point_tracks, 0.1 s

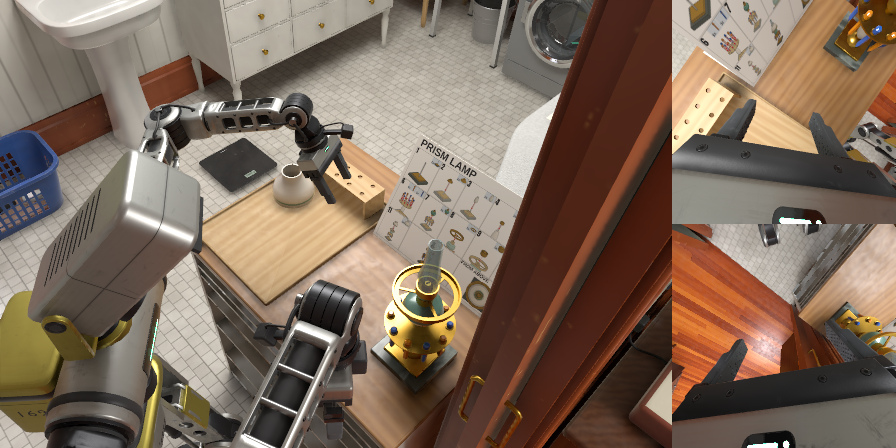R -5 238 792, 0 66 75, -5 -75 66, 110. L 5 -87 1276, 42 71 57, -42 70 -58, 75. Base. Camera 1151, 0 -66 -75
0: (330.6, 348.3, 0.702)
1: (333.7, 435.0, 0.750)
2: (329.2, 348.4, 0.835)
10: (314.3, 144.0, 1.208)
11: (328.4, 199.3, 1.248)
12: (345.5, 171.8, 1.303)
base: (0.000, 0.000, 0.000)

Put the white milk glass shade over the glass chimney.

0: (330.6, 348.3, 0.702)
1: (333.8, 435.0, 0.750)
2: (329.3, 348.5, 0.835)
10: (300.6, 141.9, 1.263)
11: (318.0, 193.8, 1.304)
12: (331.1, 166.8, 1.362)
